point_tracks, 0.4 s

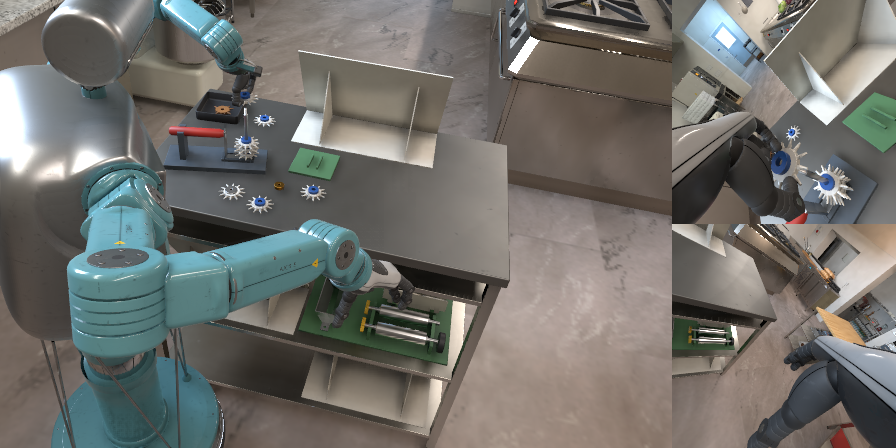R 55 143 923, -9 75 66, 88 -25 40, 96, tips 15 -12 123, 21 106 124, 4 106 125. L -231 -313 1410, -12 74 66, -23 62 -75, 24, tips 14 -20 107, 16 -73 108, 6 -45 63. Base. Camera 904, 9 -75 -66
0: (378.2, 257.8, 0.844)
1: (337.5, 320.2, 0.900)
2: (397.4, 298.5, 0.946)
3: (0.015, -0.012, 0.123)
4: (0.021, 0.106, 0.124)
5: (0.004, 0.106, 0.125)
10: (244.4, 55.0, 1.331)
11: (240.6, 103.6, 1.393)
12: (246.8, 95.7, 1.426)
13: (0.014, -0.020, 0.107)
14: (0.016, -0.073, 0.108)
15: (0.006, -0.045, 0.063)
base: (0.000, 0.000, 0.000)

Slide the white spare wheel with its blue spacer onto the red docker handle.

0: (378.1, 257.8, 0.844)
1: (337.4, 320.3, 0.900)
2: (397.4, 298.5, 0.946)
10: (245.2, 62.9, 1.343)
11: (242.4, 109.4, 1.411)
12: (246.4, 104.1, 1.433)
13: (0.016, -0.026, 0.105)
14: (0.017, -0.069, 0.107)
15: (0.006, -0.045, 0.064)
